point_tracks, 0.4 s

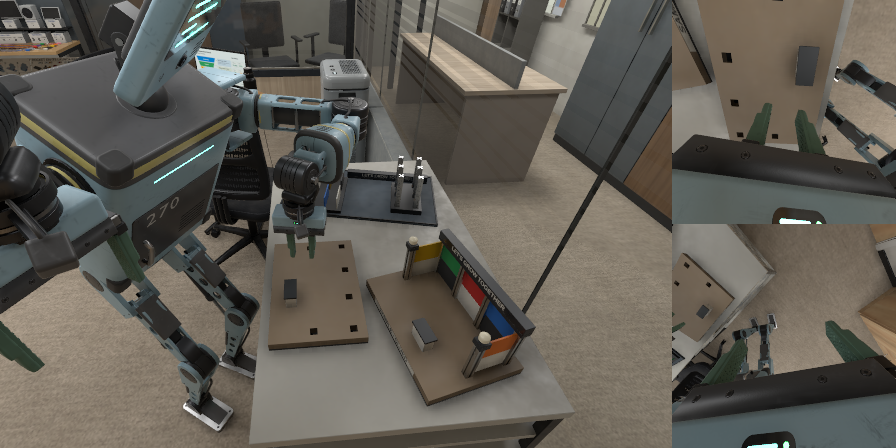R -265 91 367, 0 77 64, -41 58 -70, 110. L -79 66 818, 0 78 63, -100 -6 7, 34. Base. Camera 699, 1 -77 -63
0: (19.4, 221.3, 0.290)
1: (135.4, 267.6, 0.413)
2: (20.9, 361.7, 0.322)
10: (298.3, 210.2, 0.742)
11: (290.2, 250.1, 0.819)
12: (312.8, 251.5, 0.816)
base: (0.000, 0.000, 0.000)

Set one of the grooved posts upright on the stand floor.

0: (19.1, 220.8, 0.290)
1: (135.3, 267.3, 0.412)
2: (20.6, 361.3, 0.321)
10: (328.6, 183.8, 0.788)
11: (318.1, 223.8, 0.866)
12: (339.5, 225.2, 0.862)
